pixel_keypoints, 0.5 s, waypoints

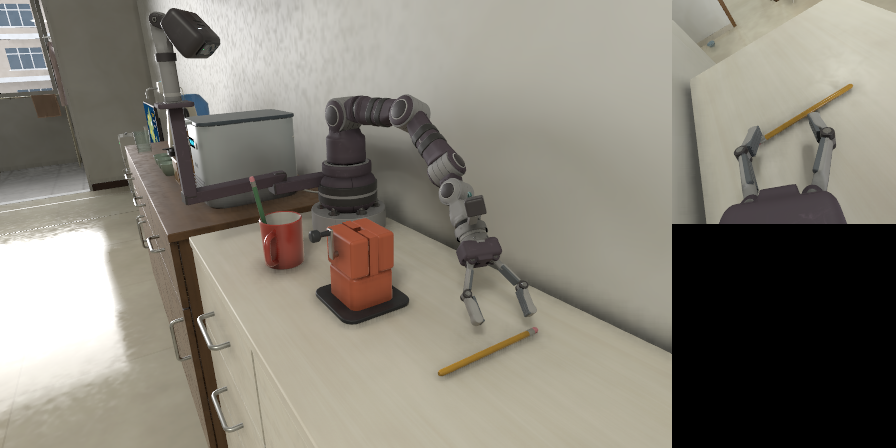R 218 114 566, 18 85 -50, -98 13 -13, 60. Camera 357, -5 -94 -35

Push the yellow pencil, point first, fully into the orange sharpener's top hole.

R636524486695638489637653486
